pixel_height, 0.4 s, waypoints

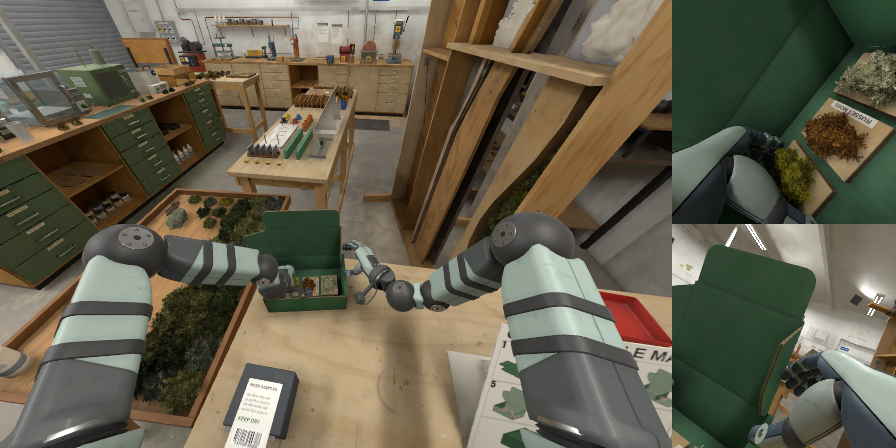R 29 533 416, -59 68 43, -8 -57 81, 57, tips 12 5 105, 15 77 105, 3 74 105, -10 74 102. L -152 652 403, -2 100 3, 6 3 -100, 81, tips 12 10 102, 18 -90 104, 3 -90 105, -11 -90 103. Base. Head 0 43. Camera 665, 0 68 73, 100 0 0

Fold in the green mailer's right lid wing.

R324259130515500487509t500494500i503503501m500505500r500506500 L289287001498500499492t502496500i500500500m502501501r500500500 B500500500
